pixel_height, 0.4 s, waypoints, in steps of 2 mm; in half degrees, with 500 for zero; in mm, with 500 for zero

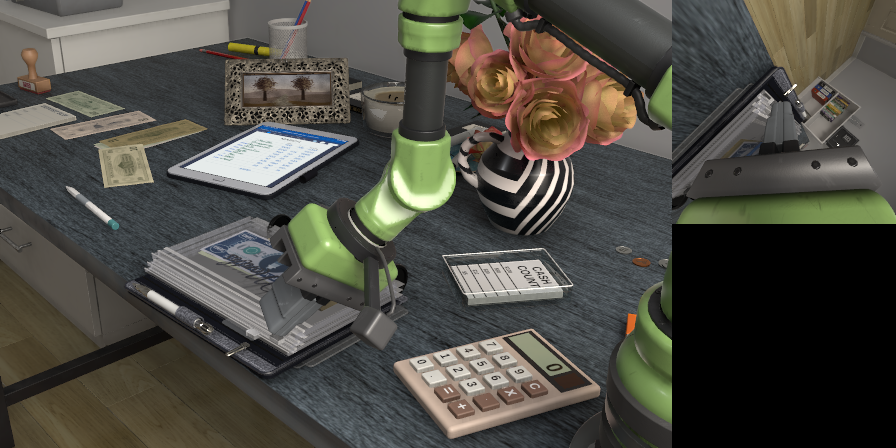R -54 399 667, -67 74 7, -67 -57 -47, 0. Camera 1199, 0 42 91, 100 1 0

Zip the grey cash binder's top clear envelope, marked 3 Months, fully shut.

R281308402499499499500
